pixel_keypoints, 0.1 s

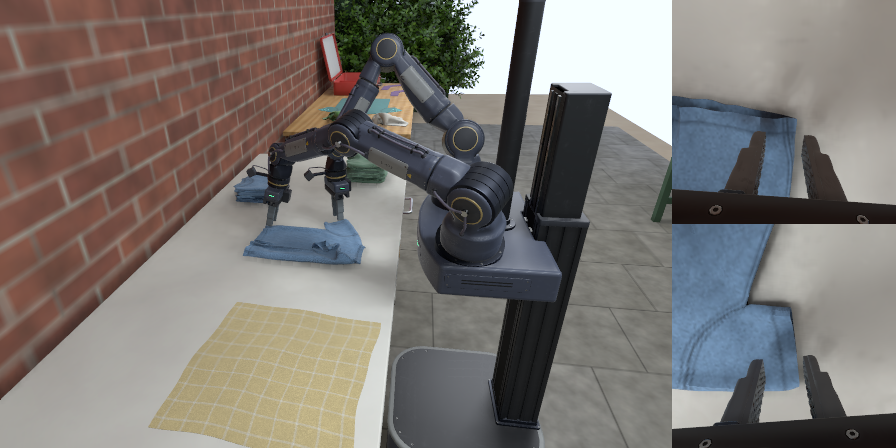R 7 -32 1419, 6 91 41, -32 -37 87, 32. L -207 -15 1400, -22 87 44, 16 -41 90, 30. Base. Camera 1457, -3 -89 -46

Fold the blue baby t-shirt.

R499433501504489501499481501 L441442501
